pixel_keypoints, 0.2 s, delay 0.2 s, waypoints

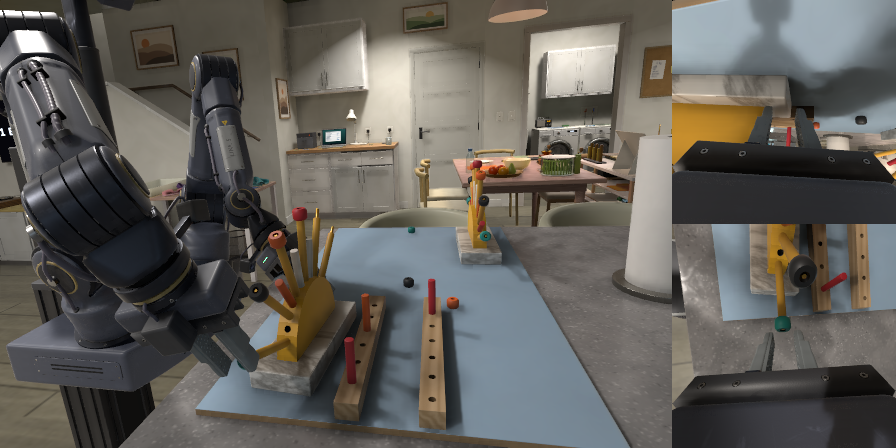R -110 149 451, 38 75 54, 92 -26 -29, 25. L -25 125 757, 69 70 -18, 46 -23 85, 30. Base. Camera 361, -7 -97 -25

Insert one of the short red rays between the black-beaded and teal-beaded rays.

R418522568434663523472654536 L442541503492603509478621504 B500500501
